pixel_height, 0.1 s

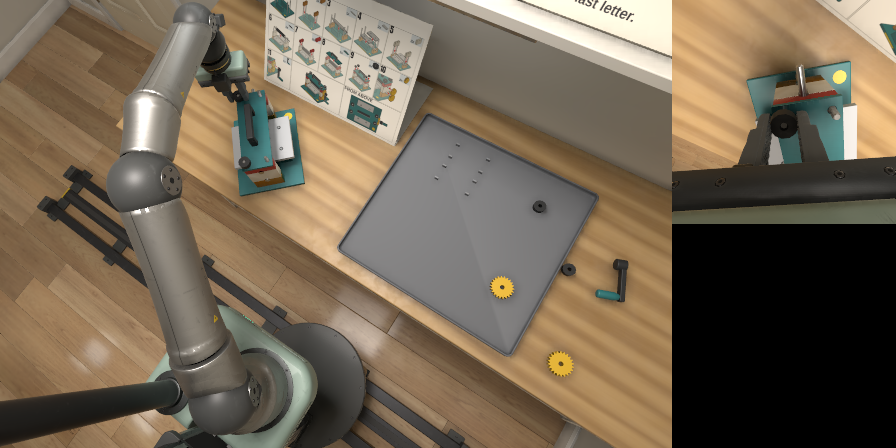R -350 817 582, 0 100 -1, 100 0 6, 25. Base. Camera 958, -13 95 29, 99 14 0

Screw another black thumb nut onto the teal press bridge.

R237094140501557499488 B500500500
